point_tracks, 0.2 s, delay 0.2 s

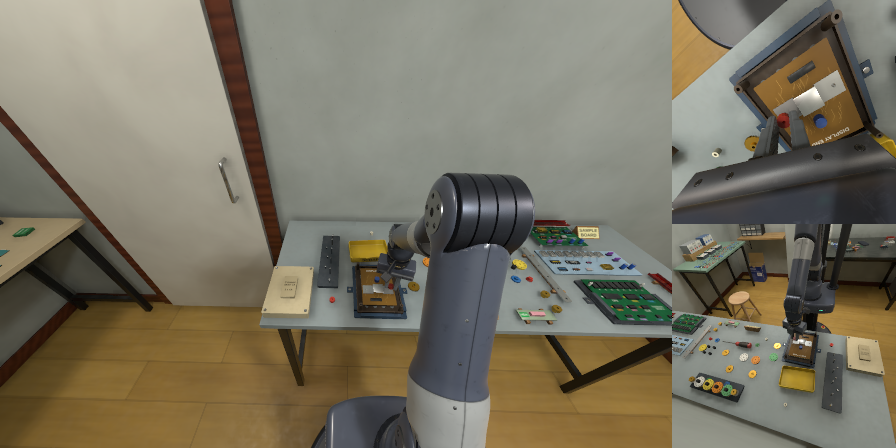R 186 204 756, 0 76 65, -95 -20 24, 18. Base. Camera 1504, 0 -77 -64
0: (396.4, 260.3, 0.678)
1: (395.9, 285.1, 0.752)
2: (384.5, 282.1, 0.761)
base: (0.000, 0.000, 0.000)

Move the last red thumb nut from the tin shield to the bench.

0: (397.4, 258.1, 0.672)
1: (396.0, 283.4, 0.745)
2: (386.3, 280.4, 0.755)
